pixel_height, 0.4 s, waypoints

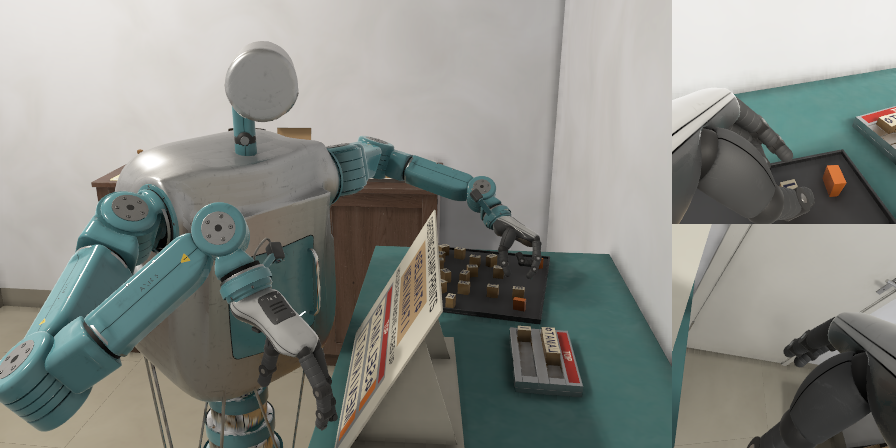R -65 473 732, 0 100 0, 71 0 -71, 96, tips 15 -12 123, 21 106 124, 4 106 125. L 380 583 1358, -23 69 -68, -95 0 32, 18, tips 15 -24 124, 15 -69 126, 6 -44 74. Base. Camera 650, -1 32 95, 100 3 0

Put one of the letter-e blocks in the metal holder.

R294394176 L516271067552501483499t500500500i500500500m500500500
